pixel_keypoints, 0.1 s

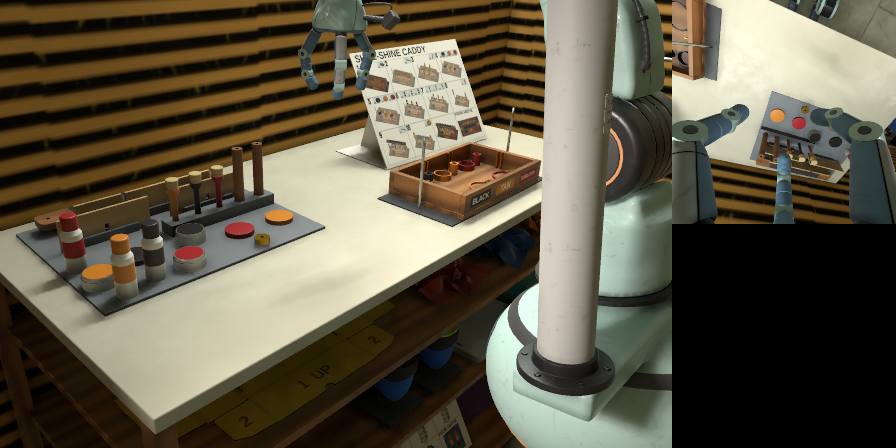R 0 -239 1048, -6 91 42, -82 20 -54, 75, tips 0 -52 146, 36 21 147, -36 21 147. Base. Camera 527, 2 -90 -43

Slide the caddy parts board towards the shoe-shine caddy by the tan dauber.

R490193505504299499467304511t500511500i490494500m510494500 B500500500
